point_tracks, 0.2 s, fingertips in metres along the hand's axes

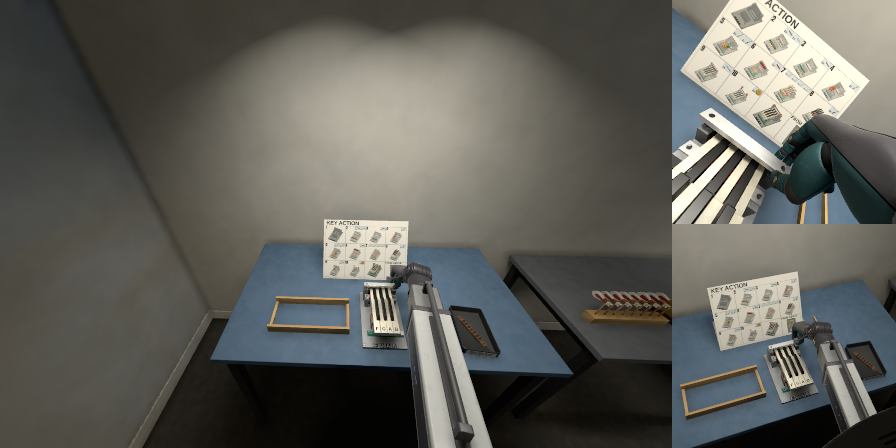R 252 261 971, -6 80 60, 1 -60 80, 12, tips 15 33 122, 23 61 122, 6 60 122, -7 28 71, -17 29 64. Base. Camera 872, 0 -83 -56
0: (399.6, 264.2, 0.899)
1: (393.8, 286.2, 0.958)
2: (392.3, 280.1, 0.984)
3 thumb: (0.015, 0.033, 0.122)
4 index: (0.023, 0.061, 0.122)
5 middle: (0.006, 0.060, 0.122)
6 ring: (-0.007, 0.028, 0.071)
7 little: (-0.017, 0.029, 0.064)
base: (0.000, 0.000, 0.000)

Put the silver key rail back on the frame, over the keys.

0: (399.6, 264.6, 0.899)
1: (393.5, 285.4, 0.963)
2: (392.5, 281.6, 0.979)
3 thumb: (0.019, 0.062, 0.108)
4 index: (0.021, 0.046, 0.118)
5 middle: (0.005, 0.046, 0.116)
6 ring: (-0.008, 0.028, 0.068)
7 little: (-0.015, 0.029, 0.067)
